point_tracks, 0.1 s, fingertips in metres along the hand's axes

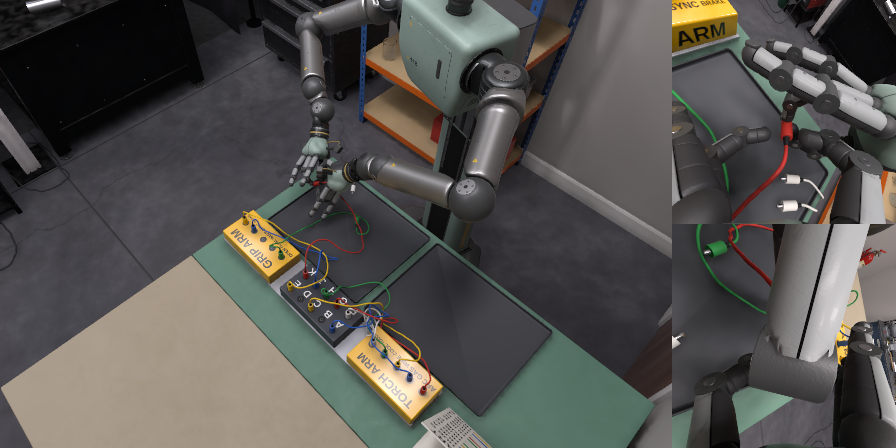R -71 -119 1564, -13 99 1, -56 -7 -82, 7, tips 0 -14 128, 23 83 144, 0 10 131, -23 77 145. L -58 -123 1549, -65 15 75, 6 -97 24, 28, tips 0 24 129, 23 -102 130, 0 -21 131, -23 -103 129. Base. Camera 1271, -1 -59 -81
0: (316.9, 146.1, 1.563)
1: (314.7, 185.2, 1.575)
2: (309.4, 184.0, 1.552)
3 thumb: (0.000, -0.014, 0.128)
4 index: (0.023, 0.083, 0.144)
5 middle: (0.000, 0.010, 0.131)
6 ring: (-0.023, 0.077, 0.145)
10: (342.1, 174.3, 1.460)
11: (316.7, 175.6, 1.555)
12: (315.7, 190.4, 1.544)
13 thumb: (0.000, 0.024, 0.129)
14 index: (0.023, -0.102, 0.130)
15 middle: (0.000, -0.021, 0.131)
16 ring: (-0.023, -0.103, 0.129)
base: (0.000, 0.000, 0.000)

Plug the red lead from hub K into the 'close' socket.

0: (317.0, 146.1, 1.563)
1: (314.0, 185.0, 1.572)
2: (310.2, 184.2, 1.555)
3 thumb: (0.000, -0.006, 0.124)
4 index: (0.023, 0.088, 0.140)
5 middle: (0.000, -0.004, 0.123)
6 ring: (-0.023, 0.076, 0.145)
10: (341.4, 175.5, 1.469)
11: (316.1, 177.5, 1.564)
12: (315.2, 190.1, 1.554)
13 thumb: (0.000, 0.022, 0.129)
14 index: (0.023, -0.102, 0.129)
15 middle: (0.000, -0.016, 0.131)
16 ring: (-0.023, -0.104, 0.128)
